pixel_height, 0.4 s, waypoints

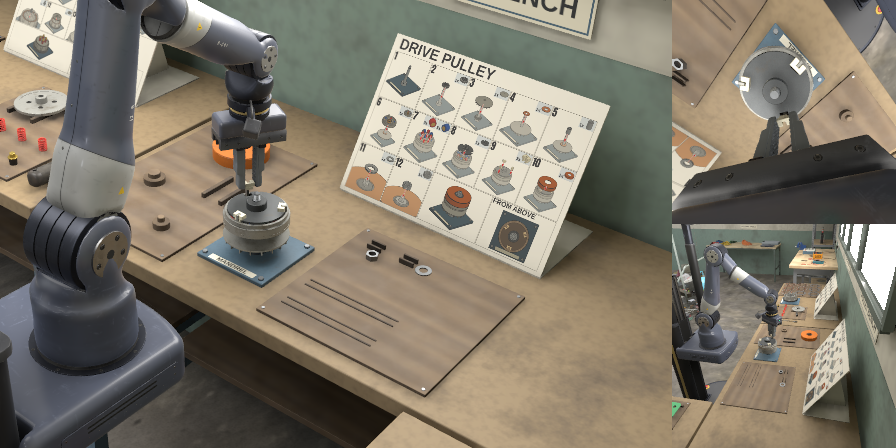R -100 884 1489, 0 100 -1, -92 -1 -40, 17. Base. Camera 1000, 3 54 84, 100 -5 0

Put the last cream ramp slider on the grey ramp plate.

R247180113500498500493 B500500500
